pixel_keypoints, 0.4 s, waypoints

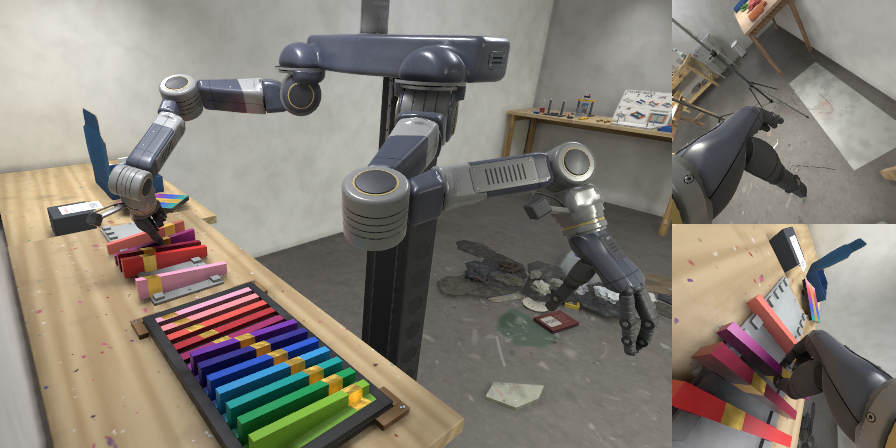R -456 43 1100, 28 76 59, -63 -32 71, 2, tips 15 34 124, 16 60 125, 7 44 73, -10 40 66, -21 39 59. L 380 149 641, -9 92 39, -59 -36 72, 96, tips 15 12 123, 21 -106 124, 4 -106 125, -13 -107 122, -28 -104 102. Base. Camera 1371, 3 -92 -38

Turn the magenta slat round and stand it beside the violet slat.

R296464498323520500321518495t501511496i502490496m500500495r500500495l501500496 B500500500
